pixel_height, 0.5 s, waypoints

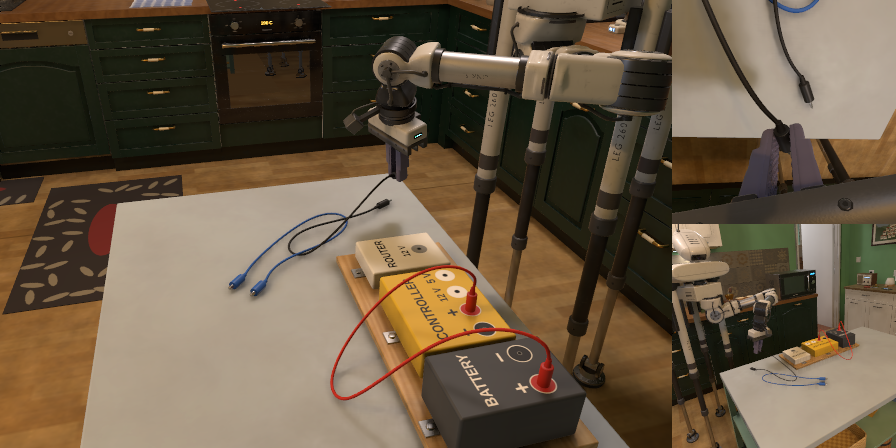R 117 448 998, 9 98 20, -58 -11 81, 13. Base. Camera 544, 0 49 87, 100 0 0

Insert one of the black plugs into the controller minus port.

R412096261490520538487
